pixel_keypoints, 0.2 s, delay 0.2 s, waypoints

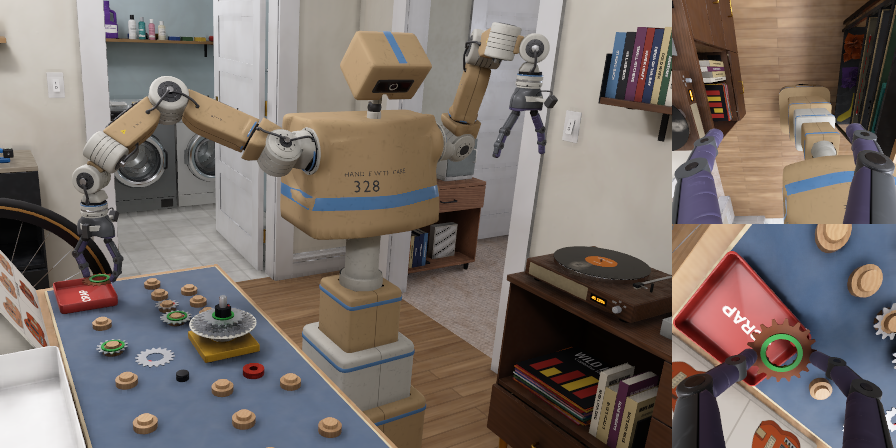R -563 119 1506, -3 95 30, 96 11 -25, 55, tips 0 -37 146, 0 35 147. L 440 -177 1512, -5 95 30, -87 11 -49, 126, tips 0 75 146, 0 -74 147. Base. Camera 1540, 5 -95 -30

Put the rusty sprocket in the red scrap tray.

R246503518239571516260576519t500541484i500446471 L688313500659391500703386500 B500500500
